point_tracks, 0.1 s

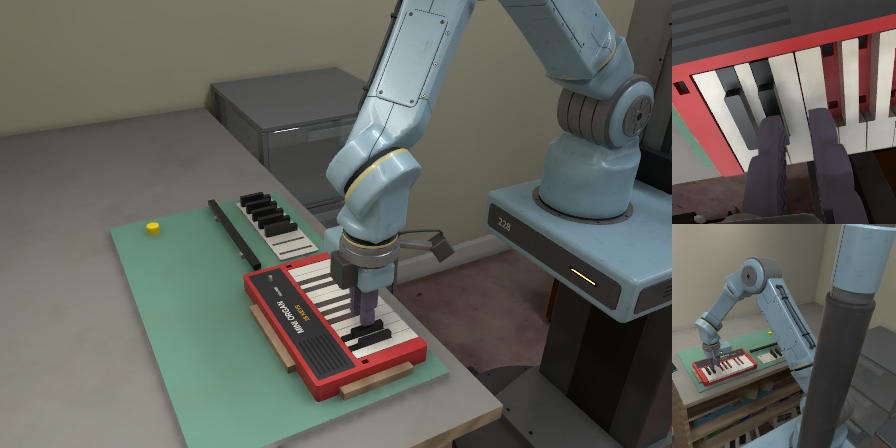R 36 110 725, -2 85 52, -46 -47 75, 14. Base. Camera 514, 0 -87 -49
0: (369.3, 229.7, 0.662)
1: (371.1, 319.8, 0.712)
2: (357.5, 303.7, 0.737)
base: (0.000, 0.000, 0.000)

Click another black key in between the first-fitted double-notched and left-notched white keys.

0: (369.1, 236.5, 0.667)
1: (370.9, 325.5, 0.716)
2: (357.3, 309.4, 0.742)
